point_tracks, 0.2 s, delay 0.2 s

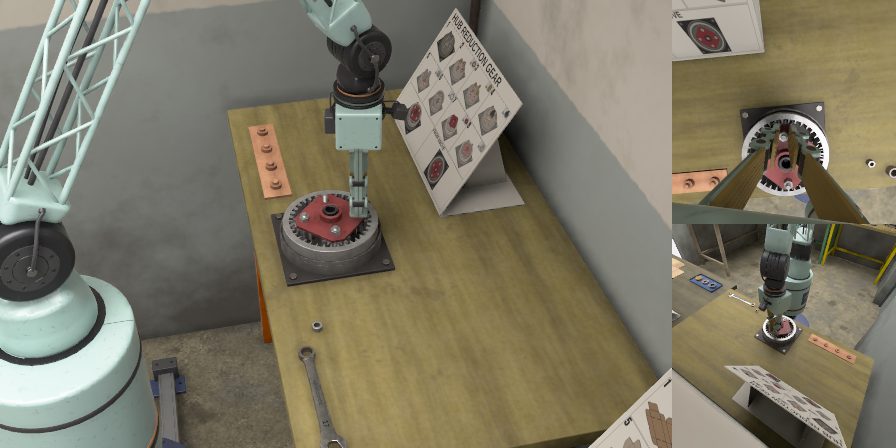R 44 -42 1650, 2 76 65, -3 65 -76, 16. Camera 1938, -1 -76 -65
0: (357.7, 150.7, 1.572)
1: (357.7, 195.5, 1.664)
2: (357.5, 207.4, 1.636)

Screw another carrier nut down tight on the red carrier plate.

0: (357.7, 151.5, 1.569)
1: (361.7, 198.6, 1.655)
2: (352.4, 205.8, 1.639)
